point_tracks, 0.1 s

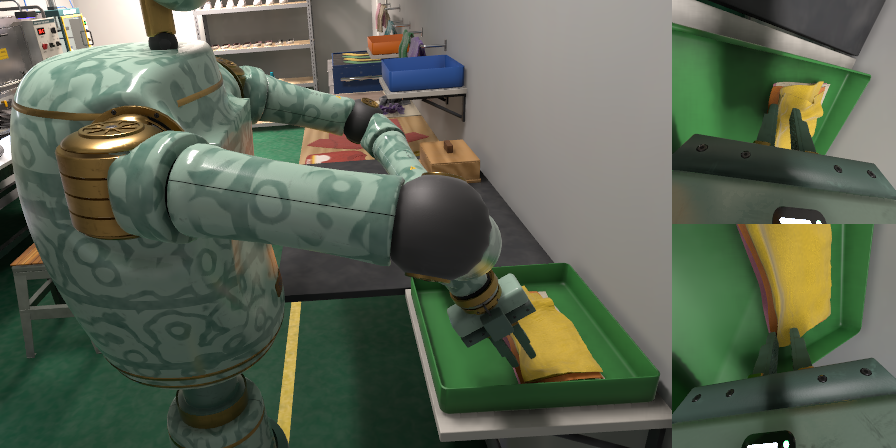R 279 197 804, 58 74 35, 82 -53 -23, 18. L 275 116 978, 58 74 35, 82 -53 -23, 18. Base. Camera 583, -7 -91 -42
0: (480.8, 297.8, 0.763)
1: (507.5, 358.3, 0.809)
2: (530.0, 346.5, 0.800)
10: (451.1, 238.2, 0.936)
11: (492.7, 280.5, 0.973)
12: (474.7, 290.7, 0.982)
base: (0.000, 0.000, 0.000)

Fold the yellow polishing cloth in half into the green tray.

0: (481.2, 288.5, 0.756)
1: (503.1, 352.1, 0.803)
2: (529.2, 339.4, 0.794)
10: (451.6, 230.7, 0.930)
11: (492.2, 274.6, 0.969)
12: (471.2, 285.5, 0.978)
